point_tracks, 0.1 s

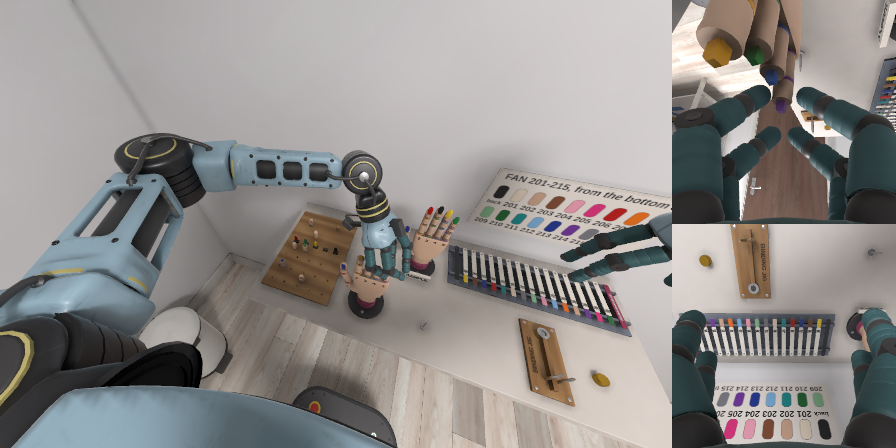R 430 79 330, 0 66 75, -94 -24 22, 112, tips 19 -66 131, 19 66 131, -19 66 131, -19 -66 131. L 124 96 470, 37 84 39, 62 -54 57, 18, tips 18 17 130, 19 -18 132, -19 -10 131, -19 11 130. Base. Camera 616, 0 -66 -75
0: (736.4, 222.3, 0.240)
1: (684.9, 290.5, 0.315)
2: (574.6, 263.9, 0.344)
3: (0.019, -0.066, 0.131)
4: (0.019, 0.066, 0.131)
5: (-0.019, 0.066, 0.131)
6: (-0.019, -0.066, 0.131)
10: (376.6, 220.2, 0.423)
11: (398.1, 262.8, 0.481)
12: (389.5, 274.6, 0.459)
13: (0.018, 0.017, 0.130)
14: (0.019, -0.018, 0.132)
15: (-0.019, -0.010, 0.131)
16: (-0.019, 0.011, 0.130)
base: (0.000, 0.000, 0.000)

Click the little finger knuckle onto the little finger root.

0: (735.6, 222.2, 0.240)
1: (684.3, 290.3, 0.316)
2: (574.2, 263.8, 0.345)
10: (376.5, 220.2, 0.424)
11: (398.4, 262.2, 0.482)
12: (389.0, 275.2, 0.459)
13: (0.018, 0.019, 0.131)
14: (0.019, -0.019, 0.131)
15: (-0.019, -0.018, 0.131)
16: (-0.019, 0.018, 0.130)
